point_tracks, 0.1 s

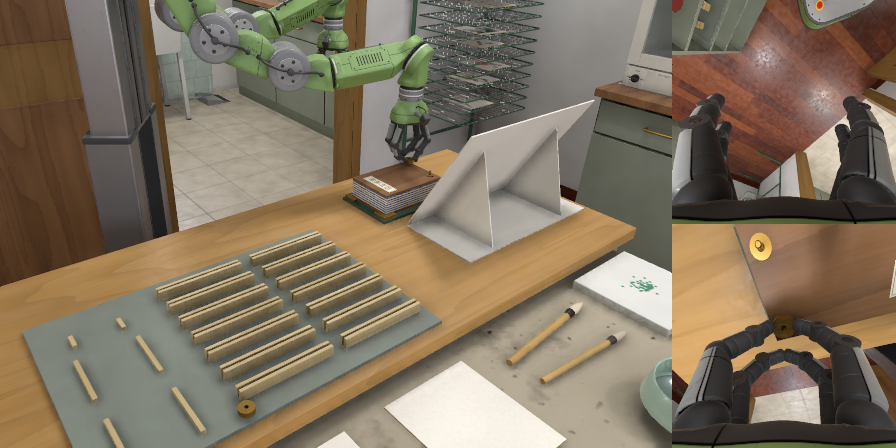R 180 -176 1483, -2 87 49, -92 17 -34, 17, tips 18 -17 145, 18 17 146, -18 5 141, -18 -5 141. L -12 -457 1809, -2 88 48, -96 -16 24, 126, tips 19 74 147, 18 -74 147, -18 -74 147, -18 74 147. Base. Camera 651, 2 -87 -49
0: (408.7, 109.2, 1.424)
1: (411.3, 153.5, 1.489)
2: (398.5, 155.5, 1.477)
3: (0.018, -0.017, 0.145)
4: (0.018, 0.017, 0.146)
5: (-0.018, 0.005, 0.141)
6: (-0.018, -0.005, 0.141)
10: (331.9, 37.7, 1.751)
11: (309.2, 75.0, 1.827)
12: (353.8, 79.3, 1.792)
13: (0.019, 0.074, 0.147)
14: (0.018, -0.074, 0.147)
15: (-0.018, -0.074, 0.147)
16: (-0.018, 0.074, 0.147)
base: (0.000, 0.000, 0.000)

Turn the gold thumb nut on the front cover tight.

0: (412.5, 109.4, 1.426)
1: (412.9, 154.9, 1.484)
2: (404.3, 154.3, 1.486)
3: (0.019, 0.014, 0.129)
4: (0.018, -0.025, 0.119)
5: (-0.018, -0.023, 0.122)
6: (-0.018, 0.023, 0.122)
10: (332.0, 37.7, 1.752)
11: (309.3, 75.0, 1.827)
12: (353.8, 79.4, 1.792)
15: (-0.018, -0.073, 0.147)
16: (-0.018, 0.074, 0.146)
